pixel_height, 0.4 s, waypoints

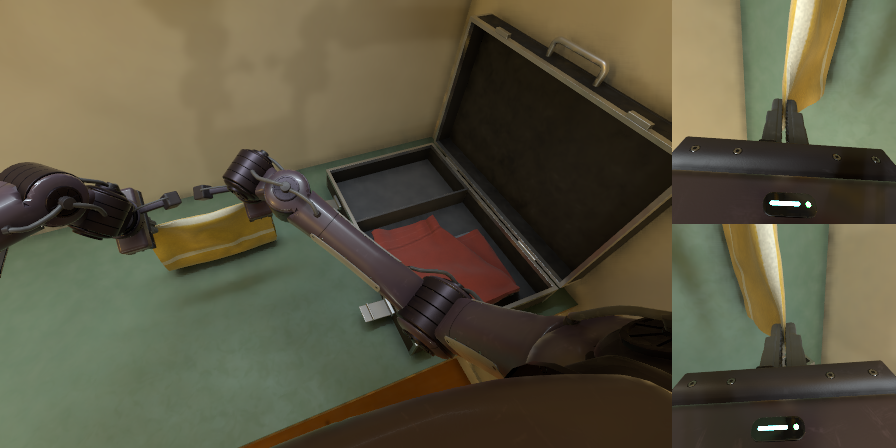R -179 551 493, -19 85 50, -30 -53 79, 4. L -387 550 416, -18 84 50, 30 54 -79, 4. Base. Head -20 52. Camera 759, 0 79 61, 100 0 0

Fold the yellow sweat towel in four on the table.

R261221182500500500496 L156251181500500500496 B500500500
